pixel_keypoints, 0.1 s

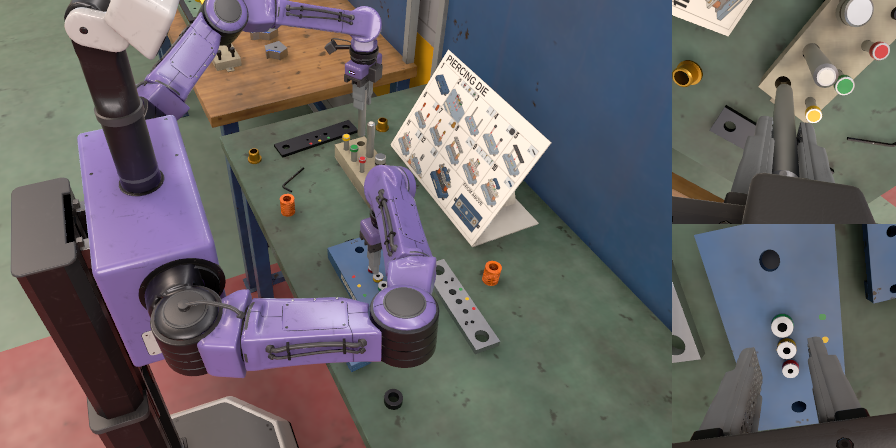R 100 78 1259, 1 69 72, -92 29 -27, 38. L 67 -312 1559, 0 70 71, -60 57 -56, 20. Base. Camera 1077, -1 -70 -71

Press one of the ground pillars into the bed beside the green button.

R559486445569544449542558448 L528234477524302481529297475 B500500500
